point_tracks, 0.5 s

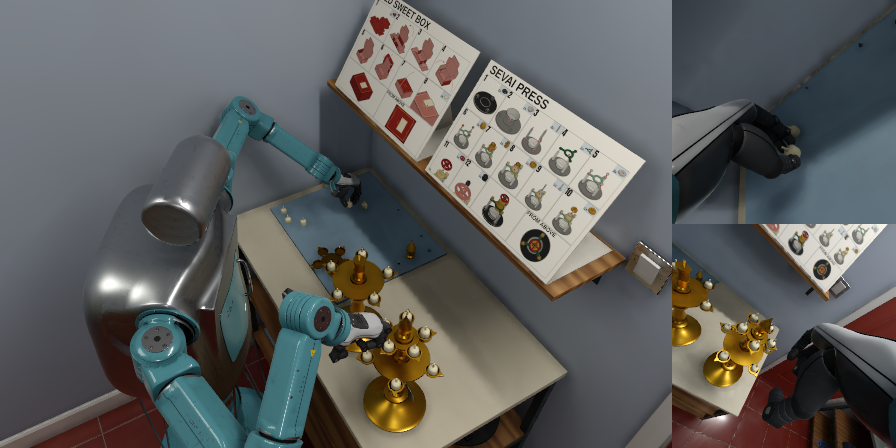R 45 242 1070, 1 71 71, 92 -29 28, 31, tips 16 15 107, 16 78 107, 6 43 74. L 44 -75 1887, 1 70 71, -80 43 -41, 14, tips 16 -32 124, 24 -61 126, 6 -61 125. Base. Camera 1347, -1 -71 -71
0: (360.2, 312.8, 0.986)
1: (346.6, 355.1, 1.063)
2: (370.7, 345.8, 1.077)
3: (0.016, 0.015, 0.107)
4: (0.016, 0.078, 0.107)
5: (0.006, 0.043, 0.074)
10: (348.3, 173.2, 1.801)
11: (344.1, 202.8, 1.880)
12: (352.1, 198.5, 1.894)
13: (0.016, -0.032, 0.124)
14: (0.024, -0.061, 0.126)
15: (0.006, -0.061, 0.125)
base: (0.000, 0.000, 0.000)

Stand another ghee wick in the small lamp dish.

0: (360.2, 312.8, 0.986)
1: (346.6, 355.1, 1.063)
2: (370.6, 345.9, 1.077)
10: (342.2, 197.5, 1.714)
11: (339.3, 226.4, 1.796)
12: (344.7, 224.1, 1.803)
13: (0.017, -0.040, 0.122)
14: (0.024, -0.058, 0.124)
15: (0.006, -0.056, 0.124)
